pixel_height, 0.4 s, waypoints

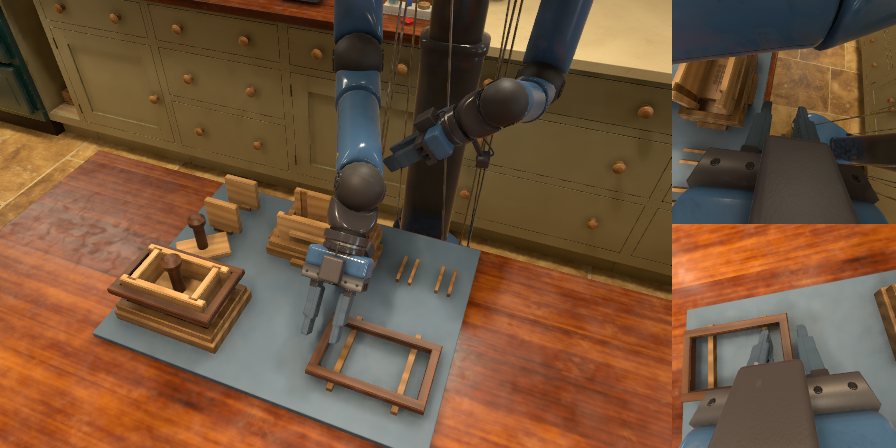R -22 649 456, -26 71 -66, -93 0 36, 34. L 111 568 786, -69 67 27, 37 0 93, 32. Base. Camera 719, 0 69 73, 100 0 0

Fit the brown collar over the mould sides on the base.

R322340042500500500466 L395157150499500500500 B500500500
